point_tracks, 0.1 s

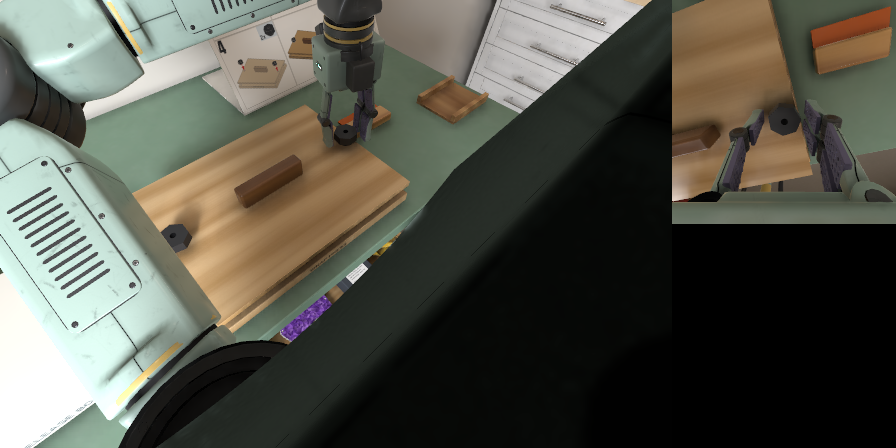R 16 -157 522, 0 56 83, 90 -36 24, 51. Base. Head -41 56. Camera 418, 0 -56 -83
0: (346.6, 58.0, 0.423)
1: (325.1, 135.5, 0.513)
2: (362.9, 123.6, 0.531)
base: (0.000, 0.000, 0.000)
head: (-0.717, 0.973)

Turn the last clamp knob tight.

0: (346.5, 57.8, 0.423)
1: (331.2, 140.7, 0.506)
2: (356.6, 118.8, 0.538)
